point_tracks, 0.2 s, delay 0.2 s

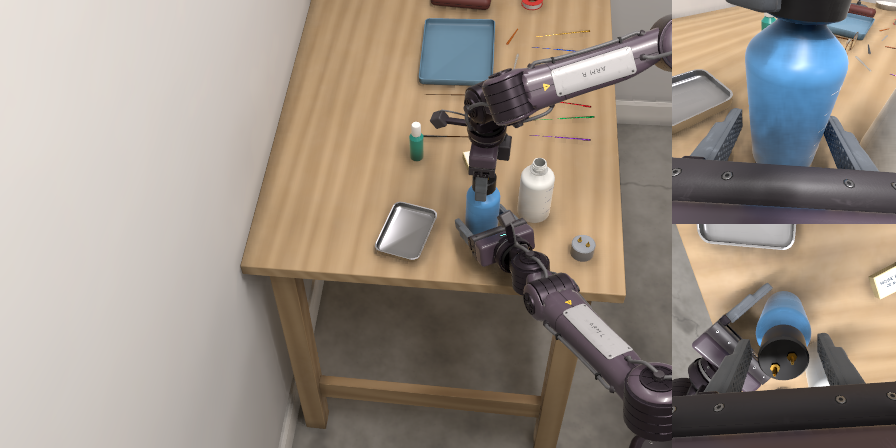R 278 -82 1706, 8 62 78, 22 -77 59, 64. L 287 -11 1792, -30 -48 82, 93 -32 15, 80. Camera 1450, -8 -62 -78
0: (485.2, 135.2, 1.613)
1: (479.4, 196.4, 1.681)
2: (484.9, 163.1, 1.731)
10: (507.4, 247.9, 1.693)
11: (502.7, 209.2, 1.800)
12: (456.8, 225.3, 1.784)

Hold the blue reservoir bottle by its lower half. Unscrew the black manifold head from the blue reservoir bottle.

0: (485.4, 136.1, 1.614)
1: (479.8, 197.2, 1.682)
2: (485.2, 163.9, 1.732)
10: (506.6, 247.6, 1.698)
11: (501.7, 209.0, 1.804)
12: (455.9, 225.1, 1.789)
